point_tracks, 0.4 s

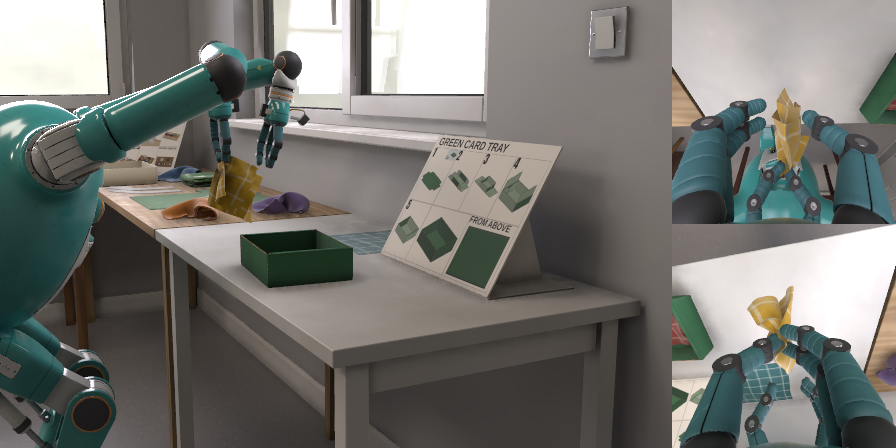R -267 -163 1865, 7 98 19, -35 -16 93, 0, tips 0 -9 145, 12 4 145, -12 3 147. L -167 -155 1908, -21 97 8, 36 15 -92, 40, tips 0 29 145, 12 -27 147, -12 -28 147. Base. Camera 365, -1 -99 -17
0: (218.5, 104.3, 1.842)
1: (224.1, 155.2, 1.856)
2: (222.3, 154.6, 1.874)
3: (0.000, -0.009, 0.145)
4: (0.012, 0.004, 0.145)
5: (-0.012, 0.003, 0.147)
10: (276.6, 111.2, 1.898)
11: (270.1, 160.5, 1.880)
12: (263.3, 158.7, 1.936)
13: (0.000, 0.029, 0.145)
14: (0.012, -0.027, 0.147)
15: (-0.012, -0.028, 0.147)
base: (0.000, 0.000, 0.000)

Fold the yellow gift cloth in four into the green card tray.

3: (0.000, 0.002, 0.140)
4: (0.012, -0.002, 0.142)
5: (-0.012, -0.008, 0.142)
10: (284.3, 122.2, 1.915)
11: (273.2, 170.0, 1.892)
12: (266.3, 167.8, 1.948)
14: (0.012, -0.028, 0.147)
15: (-0.012, -0.029, 0.146)
